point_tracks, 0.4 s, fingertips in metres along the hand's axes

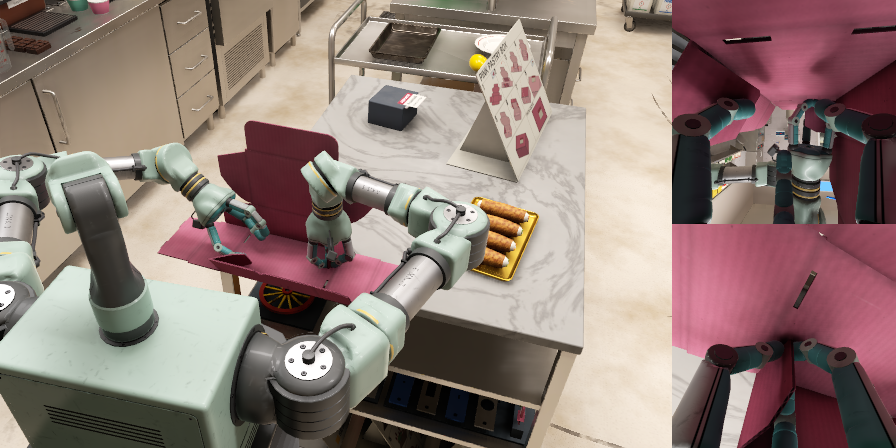R -11 81 1267, 3 71 70, -90 -28 33, 0, tips 0 -8 142, 6 6 142, -5 5 143. L -172 35 1247, 74 67 6, 14 -24 96, 67, tips 0 42 147, 35 -20 147, -36 -21 147. Base. Camera 867, 0 -78 -62
0: (327.3, 220.5, 1.183)
1: (333.9, 262.3, 1.263)
2: (325.4, 259.5, 1.270)
3 thumb: (0.000, -0.008, 0.142)
4 index: (0.006, 0.006, 0.142)
5 middle: (-0.005, 0.005, 0.143)
10: (210.3, 200.9, 1.240)
11: (258.6, 234.2, 1.289)
12: (247.2, 245.2, 1.205)
13 thumb: (0.000, 0.042, 0.147)
14 index: (0.035, -0.020, 0.147)
15 middle: (-0.036, -0.021, 0.147)
base: (0.000, 0.000, 0.000)

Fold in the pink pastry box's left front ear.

0: (328.3, 226.6, 1.194)
1: (334.6, 267.8, 1.274)
2: (326.1, 265.0, 1.281)
3 thumb: (0.000, -0.002, 0.140)
4 index: (-0.003, -0.001, 0.137)
5 middle: (0.004, -0.003, 0.137)
10: (219.6, 204.1, 1.242)
11: (265.1, 242.8, 1.279)
12: (247.0, 253.4, 1.197)
14 index: (0.036, -0.022, 0.147)
15 middle: (-0.037, -0.021, 0.147)
